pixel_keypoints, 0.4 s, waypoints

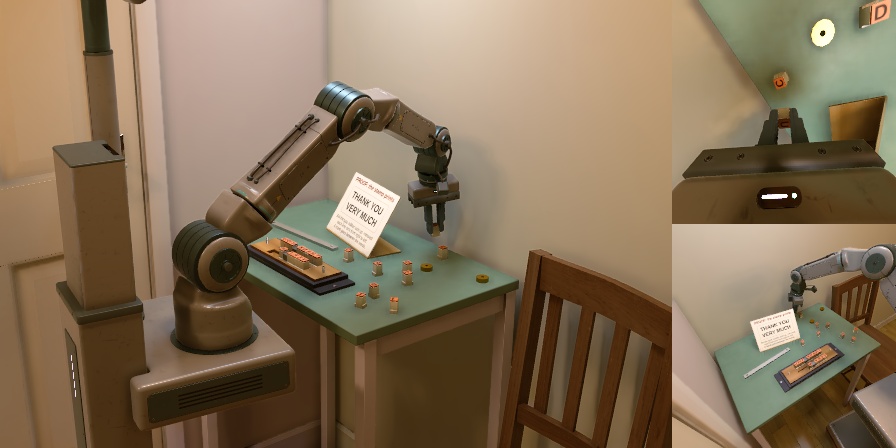R 233 6 2251, 9 87 49, -96 20 -18, 15. Base. Camera 843, 0 -94 -34

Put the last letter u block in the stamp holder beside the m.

R570438482580508477569508483 B500500500
